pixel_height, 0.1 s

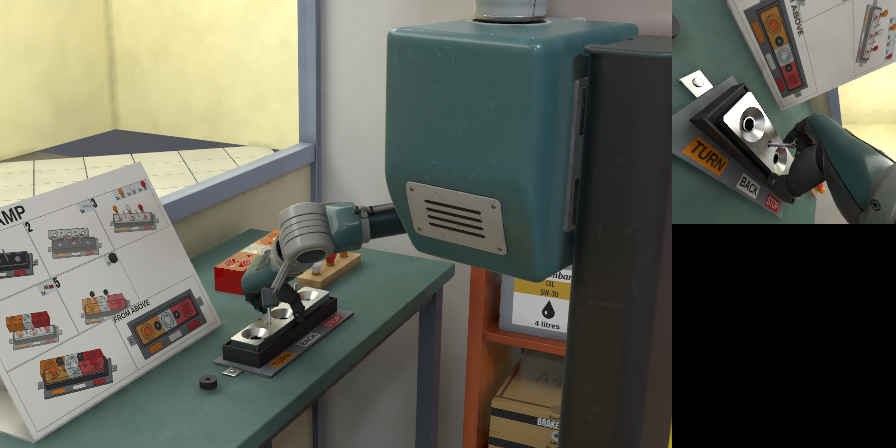R -90 591 1382, 26 85 46, -88 2 47, 30, tips 15 14 124, 14 74 125, 6 45 63, -10 42 56, -22 42 51. Base. Camera 636, 0 30 95, 100 0 0

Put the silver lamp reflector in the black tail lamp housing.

R279312043500500500501t500499500i500502500m500500500r500499500l500500500
